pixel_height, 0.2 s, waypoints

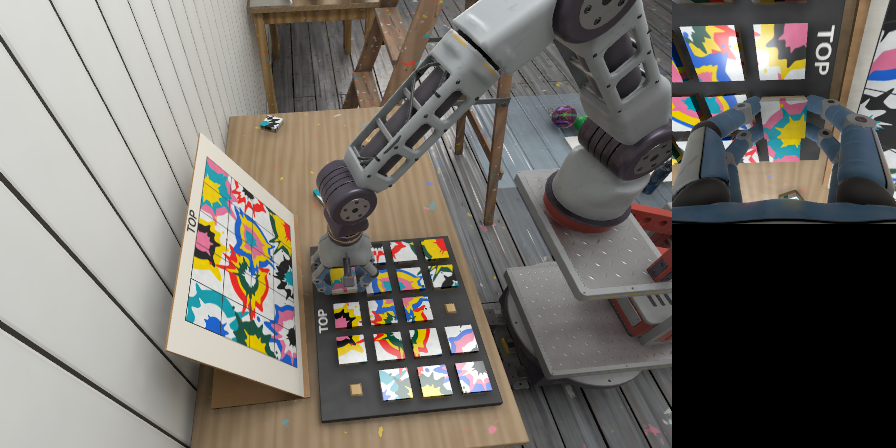R 9 695 416, -1 100 -1, -100 -1 -9, 45, tips 19 -31 146, 18 30 146, -18 31 146, -18 -30 146. Camera 746, -1 78 63, 100 1 0

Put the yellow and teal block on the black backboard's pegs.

R343282039500501500485t500509498i500487497m500488497r500513497
